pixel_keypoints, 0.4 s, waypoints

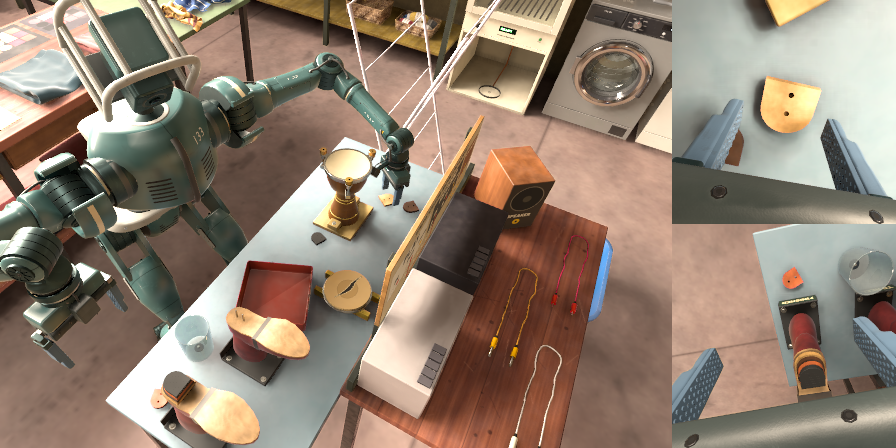R -416 186 784, 3 69 72, 45 -66 60, 110. L 173 -96 1442, -4 66 75, -37 -71 61, 66. Base. Camera 1697, 4 -66 -75

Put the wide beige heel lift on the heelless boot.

R227599500 L557412502547442500557467504 B500500500
